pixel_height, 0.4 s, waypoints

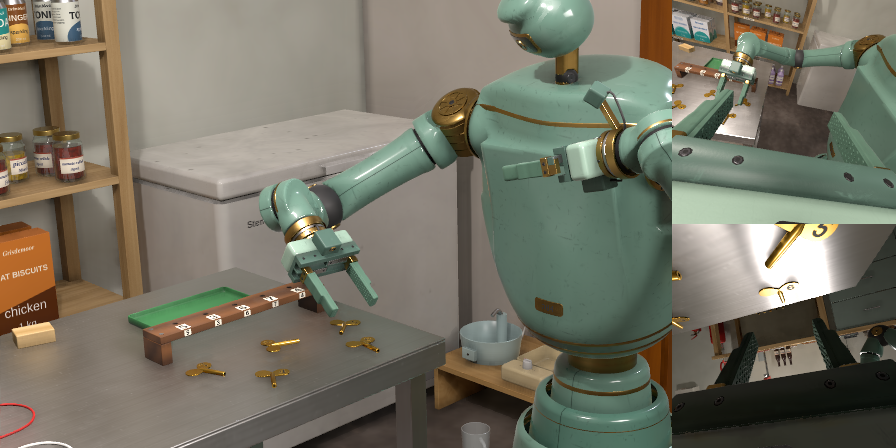R -2 573 1607, 47 57 -67, 82 0 57, 64. L 270 353 1525, -64 26 73, 75 1 66, 110. Camera 637, -1 27 96, 100 4 0

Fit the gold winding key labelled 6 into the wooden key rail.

R358331019500501500500 L539164284
